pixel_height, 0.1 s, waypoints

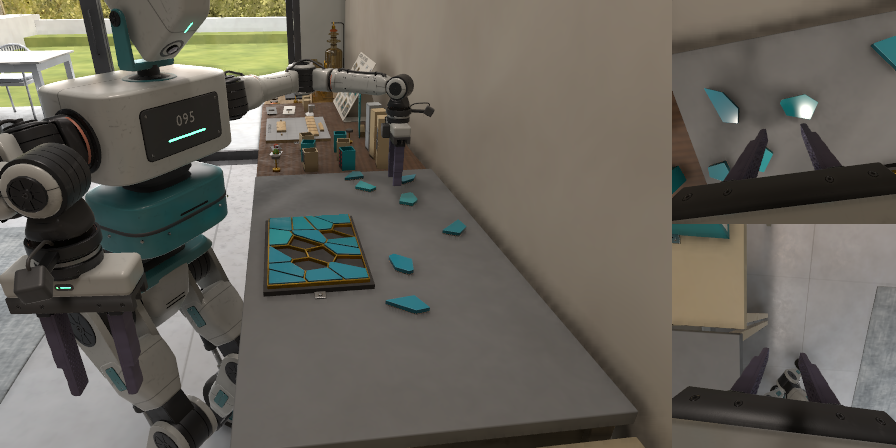R -279 427 428, 0 100 0, -100 0 -3, 55. L 170 506 1308, 0 100 -1, 9 -1 -100, 61. Base. Camera 568, 0 45 89, 100 0 0

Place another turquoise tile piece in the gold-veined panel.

R105380141499501500500 L402169044501472500500 B500500500
